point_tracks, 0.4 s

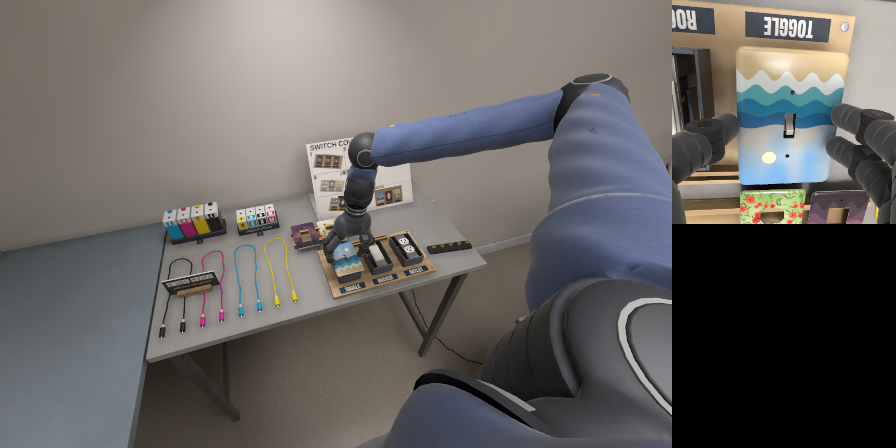R 35 98 908, -11 75 66, -95 12 -29, 74, tips 0 -49 176, 15 48 178, -15 48 178. Base. Head -32 43. Camera 1636, 0 -73 -69
0: (351.2, 225.8, 0.829)
1: (359.4, 251.2, 0.922)
2: (331.8, 255.7, 0.894)
3: (0.000, -0.049, 0.176)
4: (0.015, 0.048, 0.178)
5: (-0.015, 0.048, 0.178)
base: (0.000, 0.000, 0.000)
head: (-0.557, 0.750)

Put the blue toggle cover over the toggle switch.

0: (351.1, 229.2, 0.838)
1: (357.1, 254.4, 0.928)
2: (334.1, 258.2, 0.905)
3: (0.000, -0.047, 0.176)
4: (0.015, 0.046, 0.178)
5: (-0.015, 0.046, 0.178)
